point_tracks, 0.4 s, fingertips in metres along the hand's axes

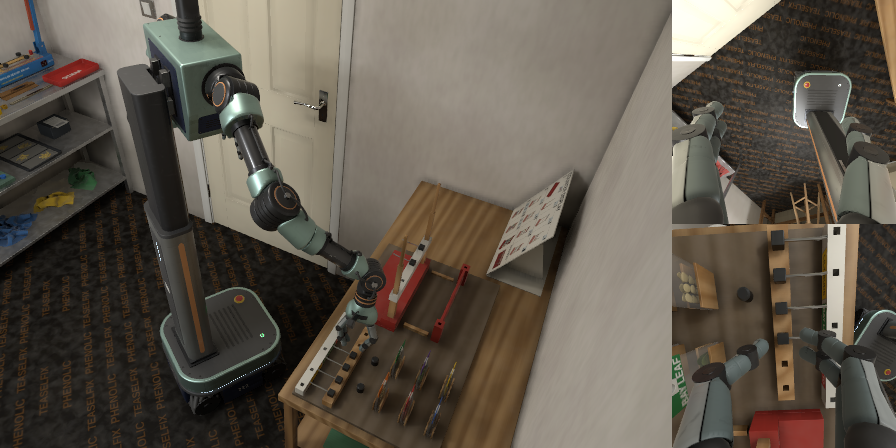R 52 338 1473, -17 87 47, -89 -34 31, 34, tips 0 -26 146, 12 25 146, -12 25 146. L -405 -310 2048, -7 72 69, 49 63 -60, 126, tips 0 75 145, 12 -74 147, -12 -74 147. Base. Camera 1329, 5 -75 -66
0: (361.6, 308.6, 1.417)
1: (361.8, 345.9, 1.465)
2: (344.8, 338.0, 1.482)
3 thumb: (0.000, -0.026, 0.146)
4 index: (0.012, 0.025, 0.146)
5 middle: (-0.012, 0.025, 0.146)
10: (230.4, 118.3, 1.965)
11: (239.5, 154.6, 2.003)
12: (225.6, 134.8, 2.092)
13 thumb: (0.000, 0.075, 0.145)
14 index: (0.012, -0.074, 0.147)
15 middle: (-0.012, -0.074, 0.147)
base: (0.000, 0.000, 0.000)

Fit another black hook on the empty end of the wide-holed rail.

0: (361.6, 314.0, 1.431)
1: (362.0, 350.5, 1.480)
2: (345.2, 342.8, 1.496)
10: (230.5, 118.3, 1.965)
11: (239.5, 154.6, 2.003)
12: (225.7, 134.8, 2.092)
